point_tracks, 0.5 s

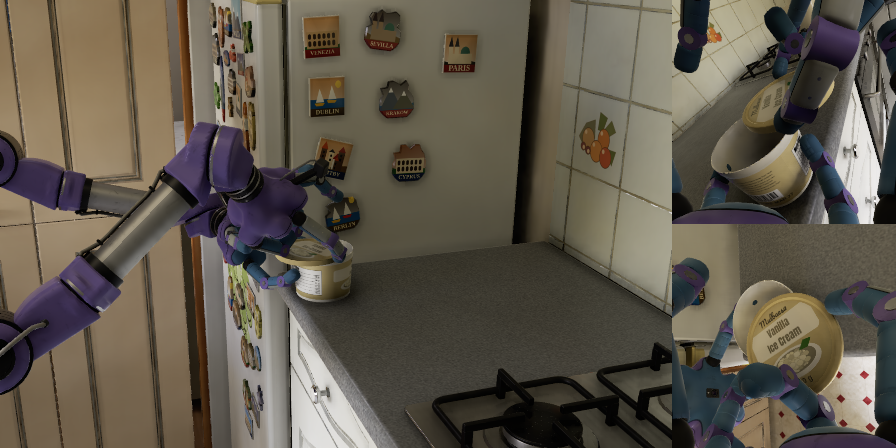R -48 35 1357, 47 50 73, -47 84 -28, 55, tips 0 -101 179, 65 0 179, 0 -26 113, -65 1 179. L -69 46 1401, 70 24 -67, -68 -8 -73, 195, tips 0 116 177, 139 0 161, 1 -108 178, -40 -1 179. Camera 1545, 0 -95 -32
0: (268.3, 206.9, 1.269)
1: (316.7, 224.9, 1.367)
2: (295.4, 262.9, 1.346)
3: (0.000, -0.101, 0.179)
4: (0.065, 0.000, 0.179)
5: (0.000, -0.026, 0.113)
6: (-0.065, 0.001, 0.179)
10: (251.1, 232.6, 1.482)
11: (247.8, 246.0, 1.323)
12: (336.9, 252.7, 1.480)
13: (0.000, 0.116, 0.177)
14: (0.139, 0.000, 0.161)
15: (0.001, -0.108, 0.178)
16: (-0.040, -0.001, 0.179)

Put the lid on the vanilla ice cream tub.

0: (274.8, 202.8, 1.289)
1: (321.9, 220.9, 1.387)
2: (300.8, 258.3, 1.366)
3: (0.000, -0.100, 0.179)
4: (0.061, 0.000, 0.179)
5: (0.000, -0.026, 0.114)
6: (-0.061, 0.001, 0.179)
10: (251.0, 232.5, 1.482)
11: (249.1, 246.3, 1.325)
12: (335.7, 252.3, 1.478)
13: (0.000, 0.115, 0.177)
14: (0.139, 0.000, 0.162)
15: (0.002, -0.102, 0.179)
16: (-0.039, -0.004, 0.179)
